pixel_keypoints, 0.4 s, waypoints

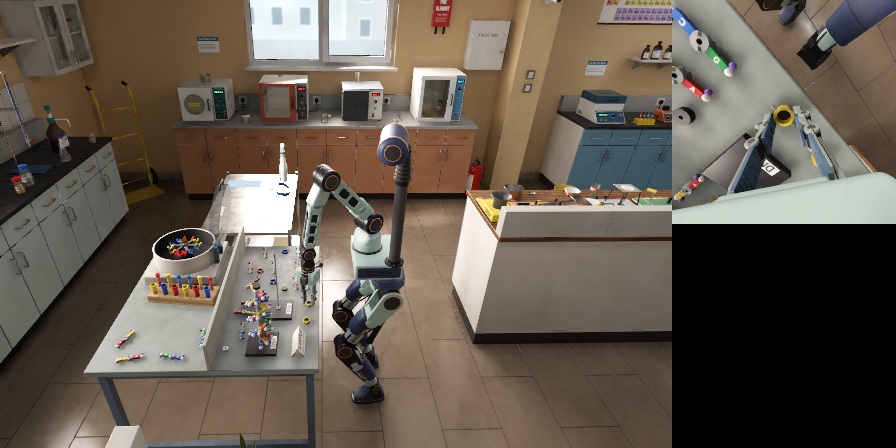R -130 364 1988, -2 86 50, 91 22 -36, 33. Base. Camera 1351, 1 -86 -51

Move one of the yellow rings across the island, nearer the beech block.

R470576493468605492475609495 B500500500
